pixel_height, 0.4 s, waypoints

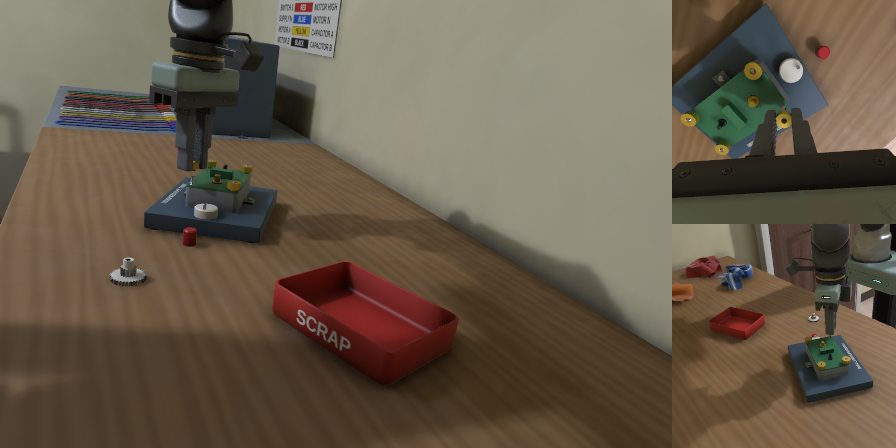R -168 168 684, 0 100 0, -50 0 -86, 16. Camera 256, 5 32 95, 99 -14 0

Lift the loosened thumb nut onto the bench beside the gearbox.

R184156090500609500484
